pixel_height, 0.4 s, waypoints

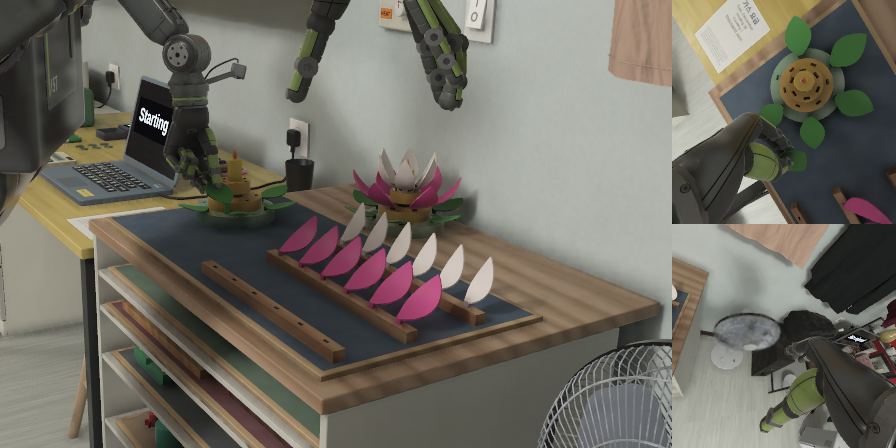R 32 106 711, 0 100 -1, 100 0 8, 96, tips 15 -12 123, 21 106 124, 4 106 125, -13 107 122, -28 104 102. L -194 393 1476, 44 72 -54, 46 -70 -55, 0, tips 15 -39 124, 23 -52 125, 6 -51 124, -10 -42 56, -22 -42 51. Base. Camera 493, 1 29 96, 100 -4 0

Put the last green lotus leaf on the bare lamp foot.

R370088387500500500500 L185162107504445504500t502486495i498507497m499507496r500500500l500500500 B500500500
